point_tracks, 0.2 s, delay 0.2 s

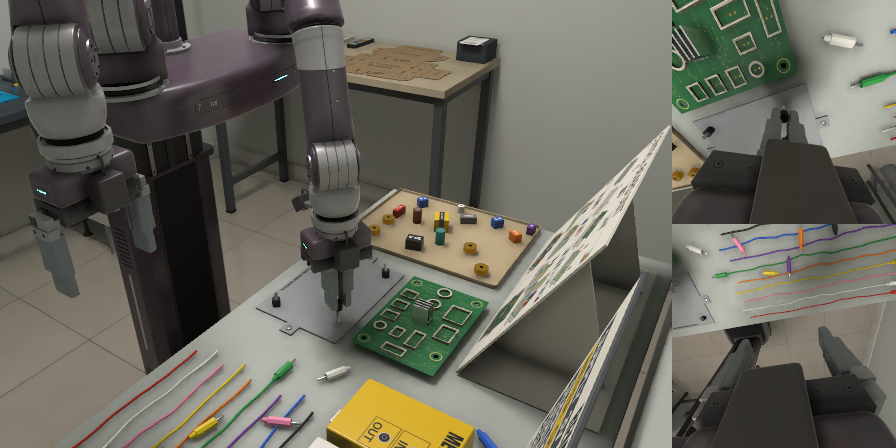R -257 41 669, 2 87 50, -57 43 -71, 94. L 3 114 921, 3 87 49, -90 23 -36, 12. Base. Camera 606, -2 -87 -50
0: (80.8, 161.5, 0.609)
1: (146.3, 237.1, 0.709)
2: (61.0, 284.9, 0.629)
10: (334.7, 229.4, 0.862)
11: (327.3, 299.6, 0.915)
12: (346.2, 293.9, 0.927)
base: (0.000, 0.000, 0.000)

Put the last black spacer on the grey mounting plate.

0: (81.1, 162.8, 0.608)
1: (146.7, 238.3, 0.708)
2: (61.3, 286.3, 0.628)
10: (335.3, 230.4, 0.862)
11: (331.0, 299.4, 0.918)
12: (342.9, 295.8, 0.925)
